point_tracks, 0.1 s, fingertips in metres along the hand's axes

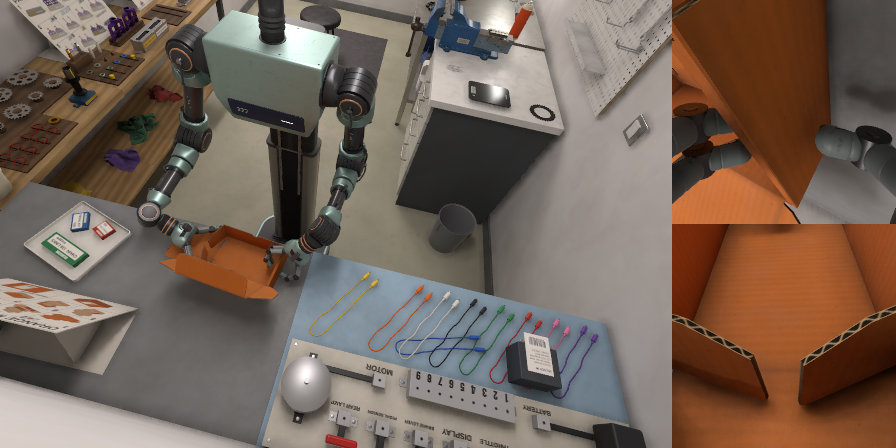R -414 93 1152, 79 52 32, -29 78 -56, 126, tips 0 -88 137, 12 86 138, -12 87 138. L -201 152 1104, -71 56 42, 67 73 16, 36, tips 0 27 129, 12 -26 131, -12 -26 131. Base. Camera 1914, 10 -55 -83
0: (181.4, 232.3, 1.114)
1: (224.3, 233.2, 1.192)
2: (203.4, 268.4, 1.111)
3 thumb: (0.000, -0.088, 0.137)
4 index: (0.012, 0.086, 0.138)
5 middle: (-0.012, 0.087, 0.138)
10: (298.1, 250.0, 1.053)
11: (279.7, 275.4, 1.108)
12: (267.7, 263.3, 1.099)
13 thumb: (0.000, 0.027, 0.129)
14 index: (0.012, -0.026, 0.131)
15 middle: (-0.012, -0.026, 0.131)
base: (0.000, 0.000, 0.000)

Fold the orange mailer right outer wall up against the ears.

0: (181.4, 232.4, 1.114)
1: (224.3, 233.4, 1.193)
2: (203.4, 268.5, 1.111)
10: (298.5, 249.8, 1.029)
11: (281.9, 272.2, 1.100)
12: (268.8, 261.3, 1.085)
13 thumb: (0.000, 0.027, 0.130)
